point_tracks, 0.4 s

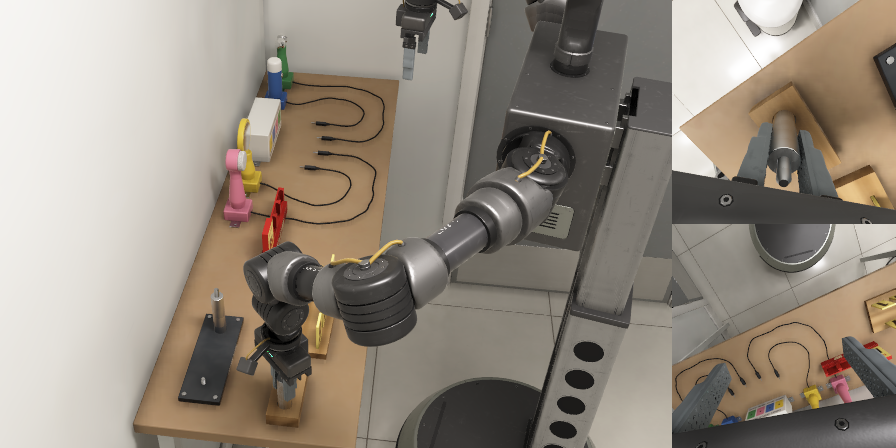R 167 -343 1696, -2 77 64, -33 60 -73, 110. L -94 294 1459, -1 77 64, -60 -52 61, 24. Base. Camera 1239, 2 -77 -64
0: (419.3, 5.5, 1.619)
1: (422.2, 45.6, 1.743)
2: (406.4, 73.9, 1.649)
10: (281.0, 341.4, 1.382)
11: (276.3, 378.6, 1.472)
12: (290.0, 394.4, 1.445)
base: (0.000, 0.000, 0.000)

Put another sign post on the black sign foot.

0: (419.3, 5.5, 1.619)
1: (422.2, 45.6, 1.743)
2: (406.3, 73.9, 1.649)
10: (279.0, 329.1, 1.364)
11: (277.8, 371.8, 1.447)
12: (284.7, 378.5, 1.435)
